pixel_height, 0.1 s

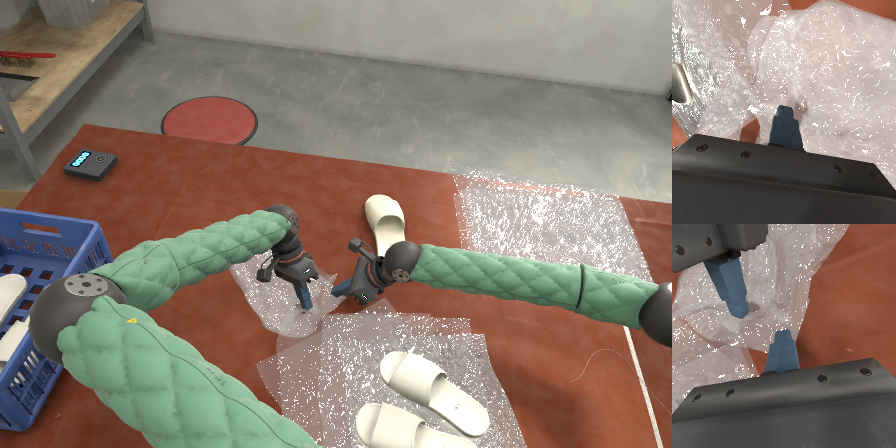R 69 988 729, -63 76 16, 25 0 97, 0. L -3 987 690, 32 88 -35, -59 48 65, 0. Camera 1004, 5 72 69, 100 -7 0

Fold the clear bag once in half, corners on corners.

R337291013500500499500 L302306015500500500500
